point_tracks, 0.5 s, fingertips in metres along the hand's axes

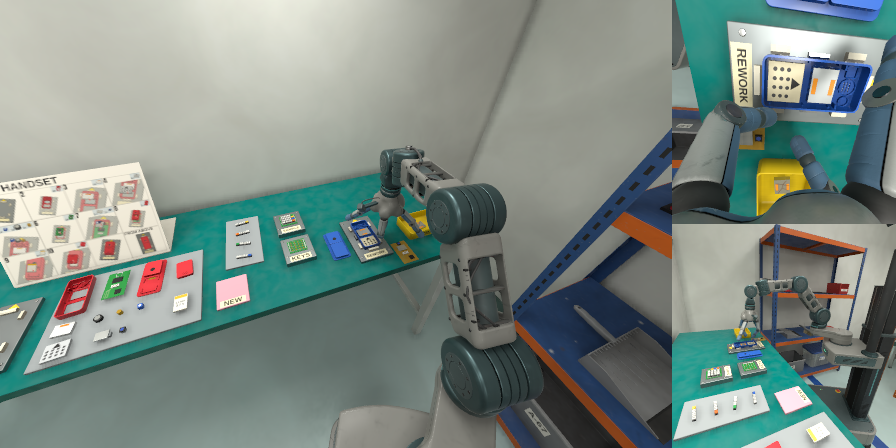R 160 17 857, 0 70 71, 33 -67 67, 30, tips 0 -25 158, 124 0 138, 0 24 157, -124 0 138. Camera 650, 0 -74 -67
0: (387.1, 201.1, 0.772)
1: (380.4, 233.1, 0.840)
2: (383.3, 223.1, 0.873)
3 thumb: (0.000, -0.025, 0.158)
4 index: (0.124, 0.000, 0.138)
5 middle: (0.000, 0.024, 0.157)
6 ring: (-0.124, 0.000, 0.138)

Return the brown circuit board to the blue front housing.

0: (408.2, 209.3, 0.762)
1: (395.0, 239.4, 0.835)
2: (407.2, 234.6, 0.851)
3 thumb: (0.000, -0.024, 0.157)
6 ring: (-0.124, 0.000, 0.139)
